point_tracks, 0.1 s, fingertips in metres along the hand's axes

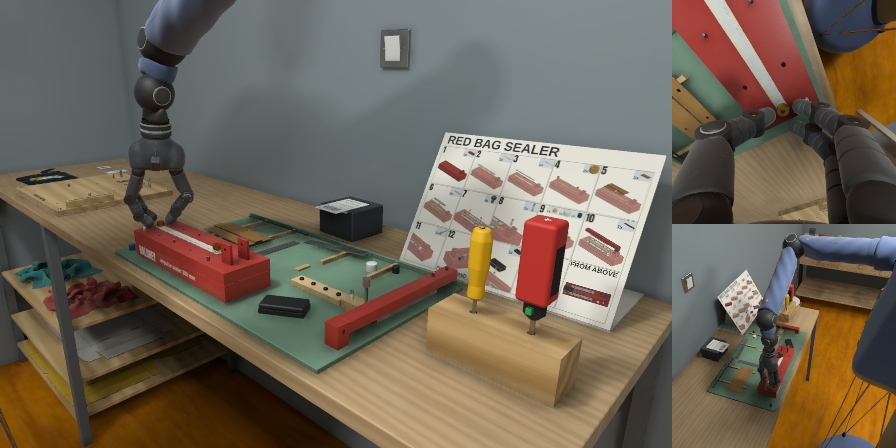R -383 -17 1090, -10 91 39, -97 0 -25, 19, tips 0 -23 176, 15 20 178, -15 17 177. Camera 406, 0 -95 -30
0: (156.4, 161.9, 1.043)
1: (168.0, 215.1, 1.095)
2: (149.2, 215.0, 1.085)
3 thumb: (0.000, -0.023, 0.176)
4 index: (0.015, 0.020, 0.178)
5 middle: (-0.015, 0.017, 0.177)

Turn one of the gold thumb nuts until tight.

0: (156.5, 161.5, 1.043)
1: (169.5, 214.7, 1.096)
2: (147.8, 214.6, 1.085)
3 thumb: (0.000, -0.027, 0.177)
4 index: (0.015, 0.021, 0.178)
5 middle: (-0.015, 0.020, 0.178)
